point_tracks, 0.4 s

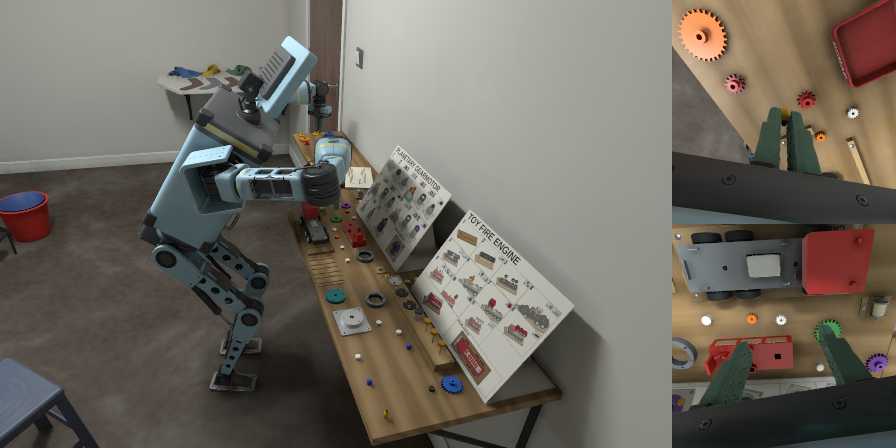R -17 -78 1587, -4 86 51, -43 -48 77, 66. L -84 -485 2314, -3 86 52, 91 24 -34, 8. Base. Camera 871, 4 -86 -51
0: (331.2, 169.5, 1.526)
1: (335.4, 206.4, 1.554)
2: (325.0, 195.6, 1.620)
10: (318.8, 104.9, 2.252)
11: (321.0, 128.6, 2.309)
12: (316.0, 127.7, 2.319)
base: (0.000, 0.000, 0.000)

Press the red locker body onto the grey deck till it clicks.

0: (339.3, 172.3, 1.519)
1: (336.5, 209.6, 1.544)
2: (339.1, 198.0, 1.618)
10: (318.9, 105.0, 2.252)
11: (320.3, 128.6, 2.311)
12: (316.7, 127.9, 2.318)
